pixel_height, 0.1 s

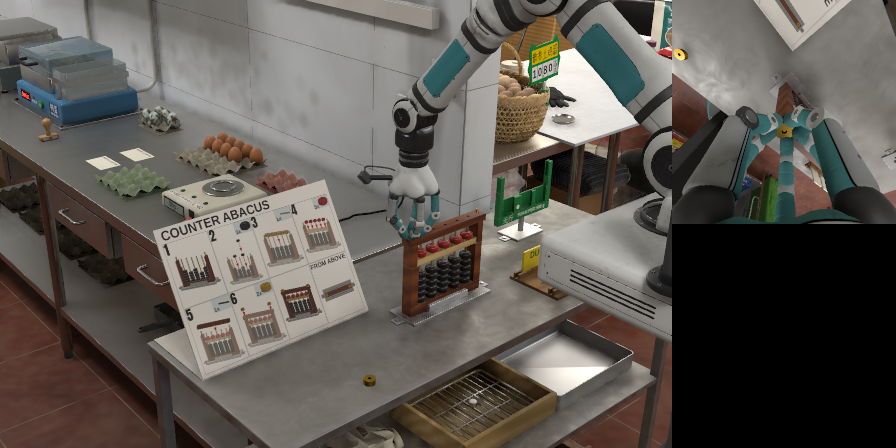R 152 782 1695, 0 100 0, 84 0 55, 17, tips 0 -16 146, 15 -7 146, 13 11 146, -6 15 146, -13 -9 145. Base. Camera 987, 0 41 91, 100 0 0

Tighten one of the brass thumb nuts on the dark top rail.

R411230206500501500487t500499500i500500501m499500500r499500500l500499500 B500500500
